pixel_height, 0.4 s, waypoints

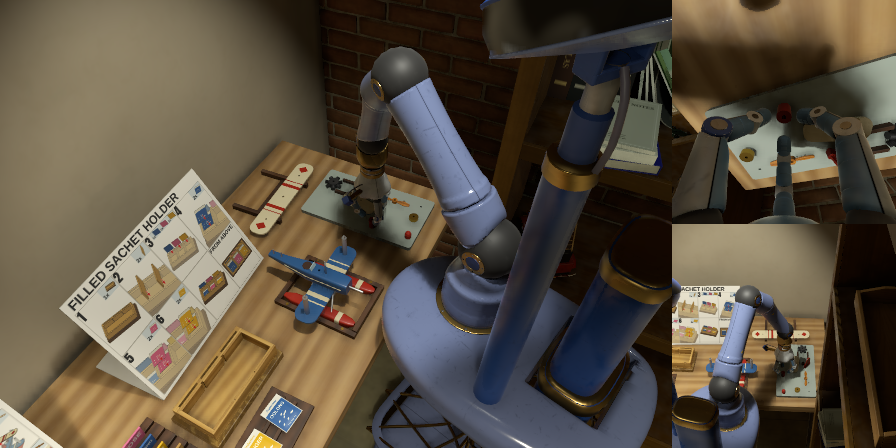R 50 1017 961, 1 100 -1, -26 1 97, 34, tips 0 -25 147, 22 13 147, -21 12 147. Base. Camera 1075, -3 74 67, 100 5 0

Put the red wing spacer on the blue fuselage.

R372219033501501501500t500500500i500500500m499500500 B500500500
